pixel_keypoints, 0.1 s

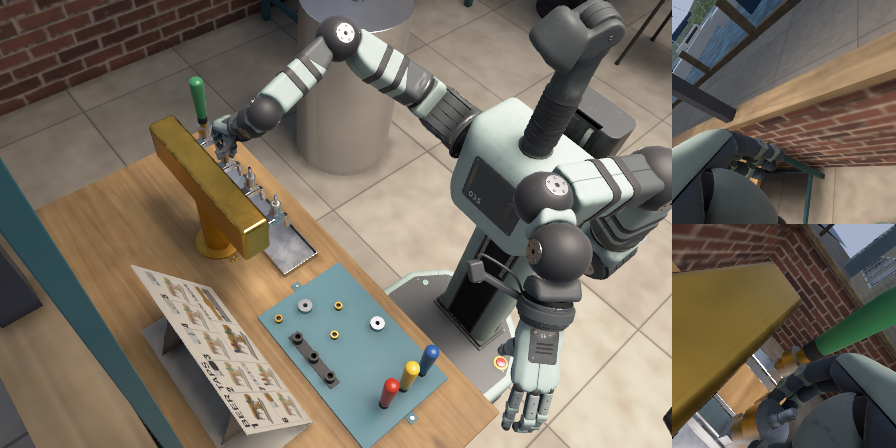R -262 -182 1317, -11 52 85, -64 -69 34, 28, tips 12 18 104, 20 59 105, 5 59 105, -8 36 47. L 224 212 722, -7 58 81, 8 -81 59, 81, tips 13 10 103, 18 -89 104, 3 -89 105, -11 -90 102. Base. Camera 1237, 7 -58 -81

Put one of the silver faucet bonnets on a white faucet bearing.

R385334498391393500388377499t503515497i499494499m500495498r500500500 L703687499665687500673798500 B500500500
